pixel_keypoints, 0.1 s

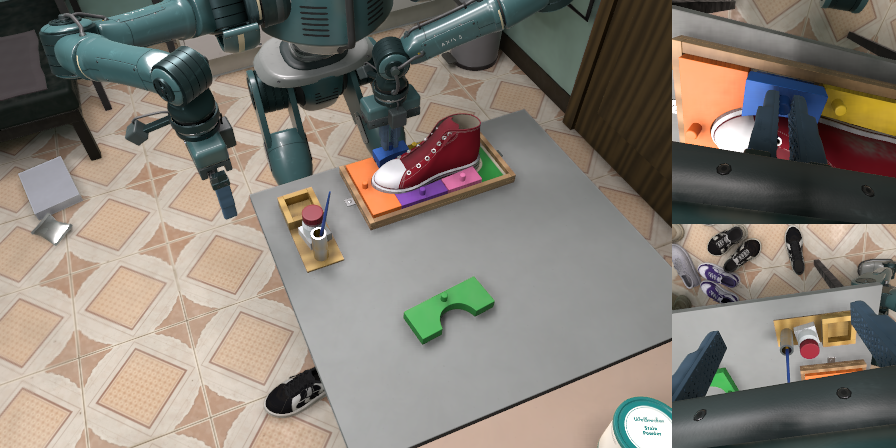R -189 -61 924, 6 63 77, -43 -68 59, 110. L 113 -172 1230, 6 63 78, 93 -31 18, 11. Base. Camera 1647, -6 -63 -77

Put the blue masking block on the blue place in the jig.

R363355500 L553315505557380504548384506 B500500500
